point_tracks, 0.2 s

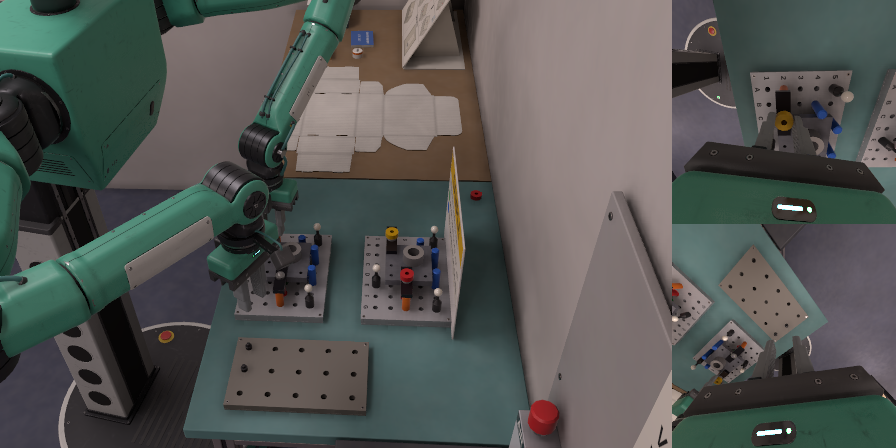R -132 113 1059, 3 75 66, -56 56 -61, 26. L -133 8 1415, 3 75 66, 96 16 -22, 25. Camera 1886, -3 -75 -66
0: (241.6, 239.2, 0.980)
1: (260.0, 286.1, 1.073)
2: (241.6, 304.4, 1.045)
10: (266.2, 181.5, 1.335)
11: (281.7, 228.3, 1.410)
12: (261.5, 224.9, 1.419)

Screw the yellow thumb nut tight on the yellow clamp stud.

10: (265.8, 181.9, 1.335)
11: (285.1, 224.8, 1.419)
12: (256.8, 229.3, 1.410)
